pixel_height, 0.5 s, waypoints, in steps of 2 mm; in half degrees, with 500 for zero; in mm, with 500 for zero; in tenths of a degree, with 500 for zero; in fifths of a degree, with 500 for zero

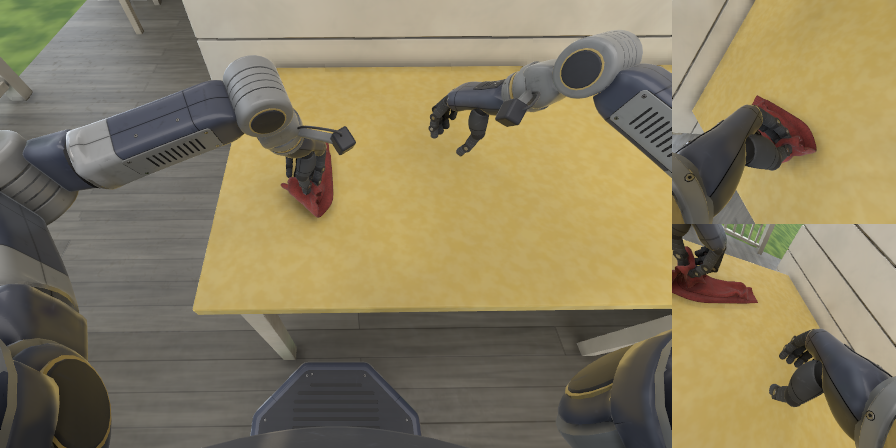R 214 409 442, -5 100 5, -65 -7 76, 43, tips 15 18 125, 21 76 125, 4 76 126, -12 77 121, -28 78 109. L -54 455 363, -10 97 -22, -38 -24 -89, 0, tips 15 -44 122, 23 -58 126, 5 -57 125, -13 -52 122, -27 -54 109. Base. Head 0 58. Camera 1312, 0 85 53, 100 0 0

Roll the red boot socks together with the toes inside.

R448139451500500500501t500500500i500500500m500499500r500500500l500499500 L308184429487492504500t506465477i497524489m500512494r500500500 E499500
